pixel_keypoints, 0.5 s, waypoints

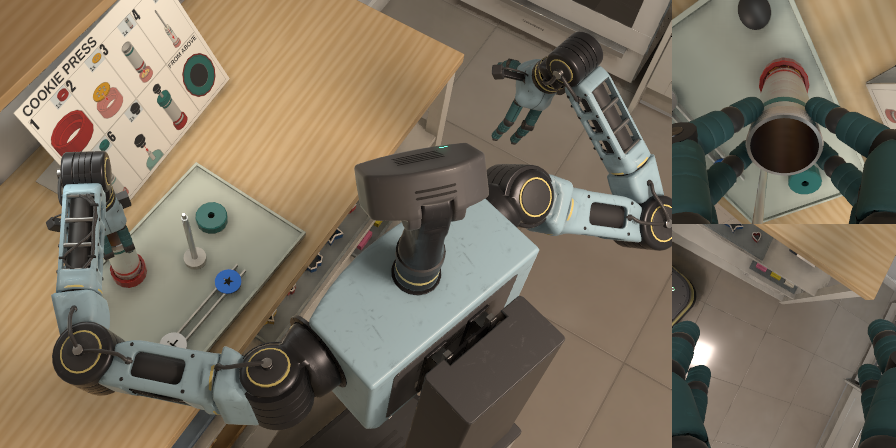R 313 -221 1649, -29 18 94, 10 -97 22, 112, tips 19 -66 131, 19 66 131, -19 66 131, -19 -66 131. L -397 26 1627, -2 49 87, -43 -79 43, 27, tips 19 22 129, 19 -22 129, -19 -27 131, -19 27 131. Base. Camera 1584, 1 -49 -87

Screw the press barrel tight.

R704285500668368500673266500 L265471501261513498296531503t499511502i500488501m500493500r500507500 B500500500
